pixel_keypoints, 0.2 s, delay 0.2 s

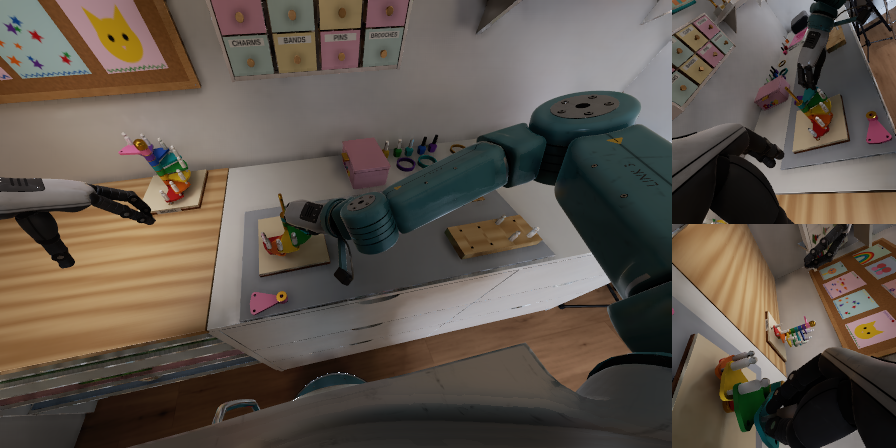R -65 2 512, -6 16 98, -91 -40 2, 0, tips 15 38 124, 24 54 125, 6 53 125. L -371 22 372, 0 61 79, -68 58 -45, 96, tips 15 12 123, 21 -106 124, 4 -106 125. Base. Head -12 52. Camera 538, 0 -62 -79

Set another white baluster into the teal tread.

R466485509474502507468499507t500503499i499499500m500499500 B500500500 E500500
